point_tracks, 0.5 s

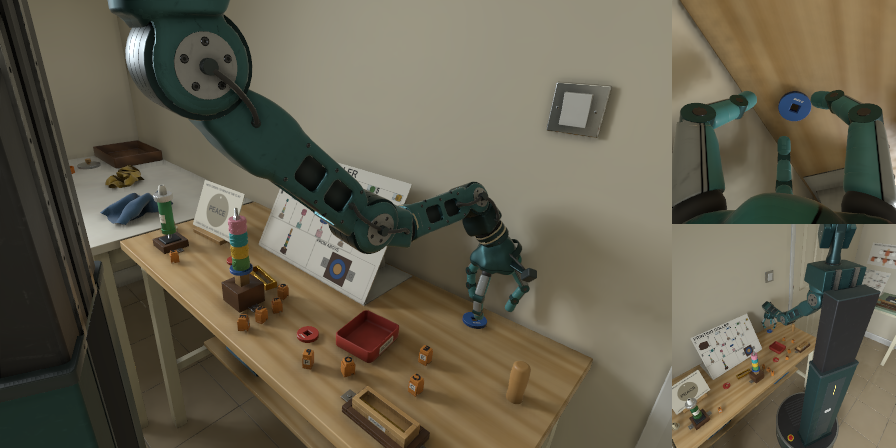R 327 171 896, 0 92 40, -99 -6 15, 73, tips 0 -45 152, 38 22 153, -39 22 152. Base. Camera 1351, 2 -91 -41
0: (495.1, 253.0, 0.848)
1: (509.1, 304.4, 0.889)
2: (464.4, 300.4, 0.902)
3: (0.000, -0.045, 0.152)
4: (0.038, 0.022, 0.153)
5: (-0.039, 0.022, 0.152)
base: (0.000, 0.000, 0.000)

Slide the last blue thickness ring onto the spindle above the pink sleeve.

0: (494.2, 256.2, 0.851)
1: (508.6, 306.9, 0.893)
2: (463.9, 303.0, 0.907)
3: (0.000, -0.044, 0.153)
4: (0.038, 0.023, 0.153)
5: (-0.039, 0.023, 0.153)
